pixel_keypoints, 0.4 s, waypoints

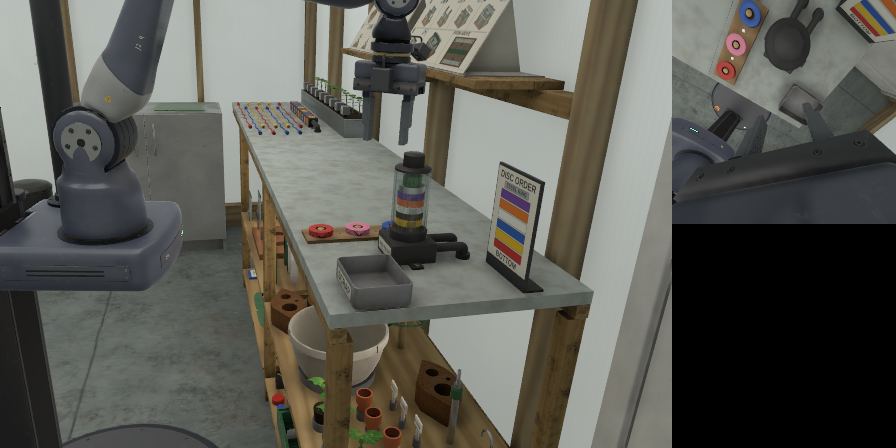R 85 -152 955, -4 94 34, 90 19 -39, 54. Base. Camera 434, 4 -94 -35

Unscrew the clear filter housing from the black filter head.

R588271576567366584595377561 B500500500
